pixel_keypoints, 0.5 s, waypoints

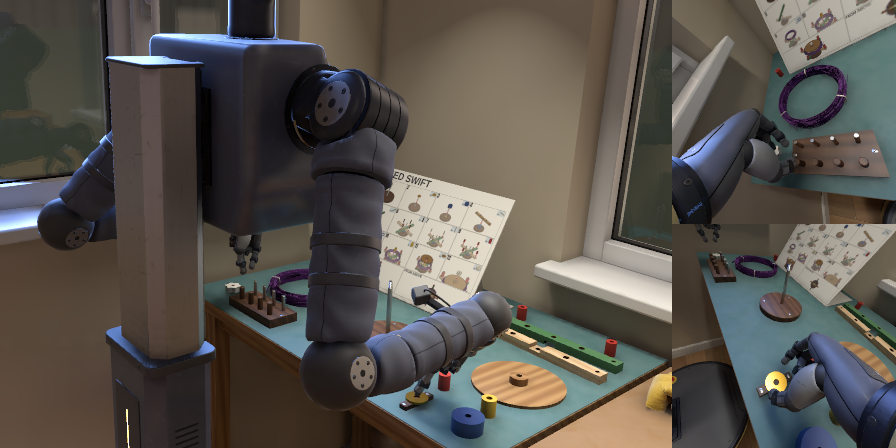R 147 268 1279, -43 85 31, 14 -28 95, 28, tips 15 16 124, 16 75 125, 6 44 74, -10 40 65, -22 39 59. L -196 93 1646, -3 96 28, -43 24 -87, 9, tips 15 -28 124, 16 -62 125, 6 -44 74, -10 -40 66, -21 -39 60. Base. Camera 658, 4 -96 -28

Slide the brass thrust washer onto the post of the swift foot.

R615653502582747499583724504t500496500i500505500m501500501r500500500l500500501 L407499504402579502410572506t499499500i500498501m500500501r499500500l500499500 B500500500
